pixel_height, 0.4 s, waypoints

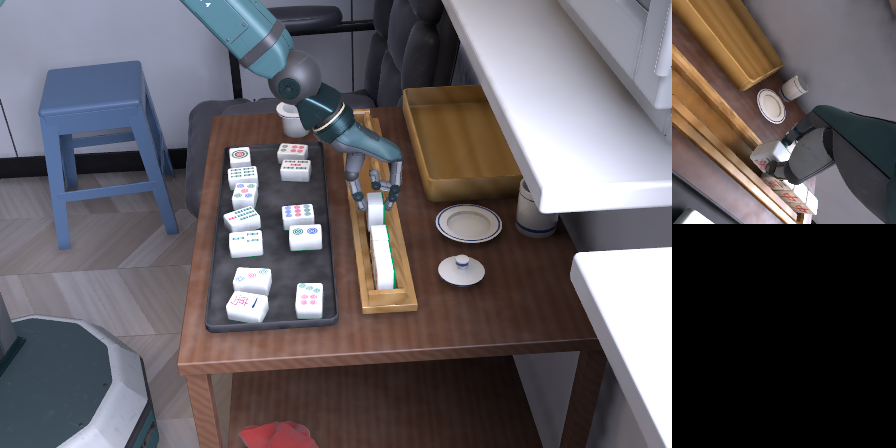R 42 691 1001, 1 98 -19, 100 0 7, 12, tips 17 27 124, 16 64 125, 6 44 67. Camera 779, -2 59 81, 100 3 0

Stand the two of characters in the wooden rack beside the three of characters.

R376208079500500500488t501506499i500495499m500500500
